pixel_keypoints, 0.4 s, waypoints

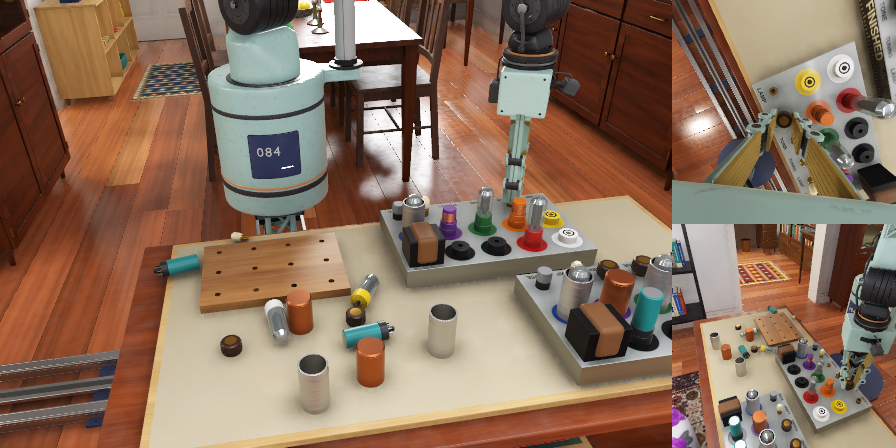R 343 -71 1111, 5 85 52, -36 50 -79, 28. Base. Camera 617, -3 -86 -52

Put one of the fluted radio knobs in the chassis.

R681374511675452507672465514 B500500500
